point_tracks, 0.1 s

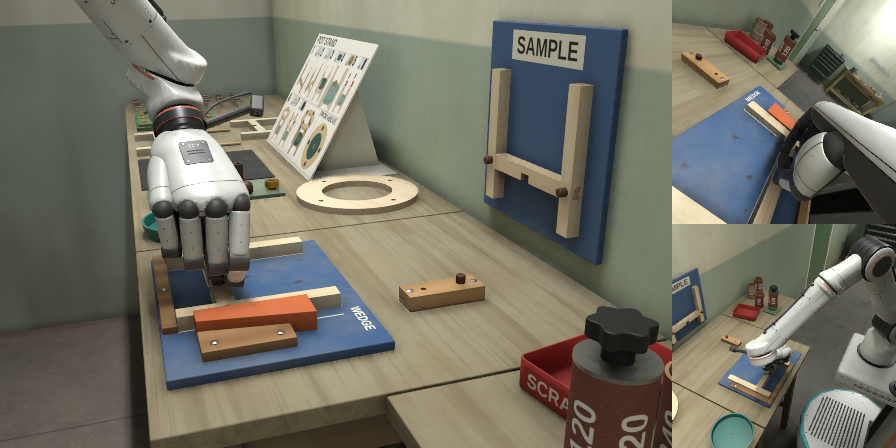R -134 76 826, 5 96 27, 39 23 -89, 0, tips 24 55 154, 26 75 156, 9 63 92, -14 60 82, -31 58 75. Base. Camera 362, -2 -94 -33
0: (216.6, 189.1, 0.794)
1: (223.8, 282.3, 0.835)
2: (227.9, 287.3, 0.817)
3: (0.024, 0.055, 0.154)
4: (0.026, 0.075, 0.156)
5: (0.009, 0.063, 0.092)
6: (-0.014, 0.060, 0.082)
7: (-0.031, 0.058, 0.075)
base: (0.000, 0.000, 0.000)

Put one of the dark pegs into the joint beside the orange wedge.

0: (216.4, 188.9, 0.795)
1: (223.5, 281.9, 0.836)
2: (227.2, 287.0, 0.818)
3: (0.025, 0.058, 0.153)
4: (0.027, 0.073, 0.155)
6: (-0.014, 0.060, 0.081)
